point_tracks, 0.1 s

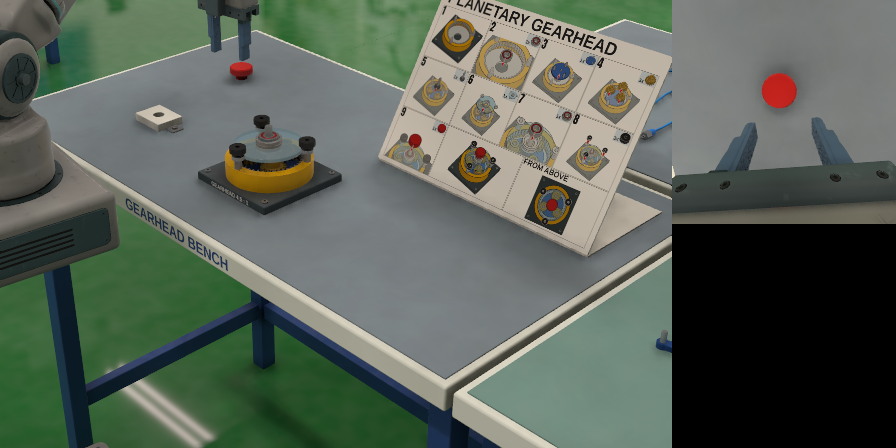R -198 -327 2096, -1 87 50, 80 31 -52, 60. Base. Camera 843, 1 -86 -50
0: (226.4, -14.2, 2.036)
1: (213.3, 43.3, 2.117)
2: (245.2, 52.9, 2.076)
base: (0.000, 0.000, 0.000)

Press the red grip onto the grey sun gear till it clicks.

0: (230.1, -12.5, 2.063)
1: (215.2, 45.2, 2.139)
2: (251.2, 52.4, 2.108)
